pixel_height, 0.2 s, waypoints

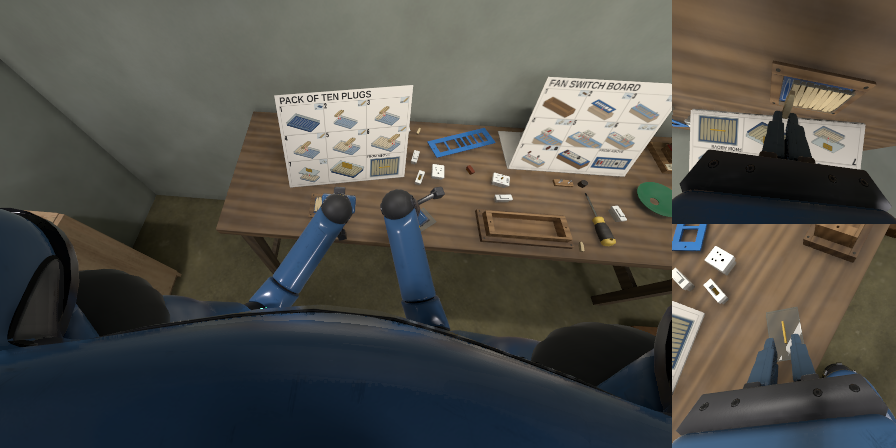R 250 708 372, 48 82 31, 54 0 -84, 22. L 13 727 443, 5 79 61, -100 0 8, 8. Base. Camera 789, 0 90 44, 100 0 0

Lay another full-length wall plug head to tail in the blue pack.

R416215078 L340197052515501499499 B500500500
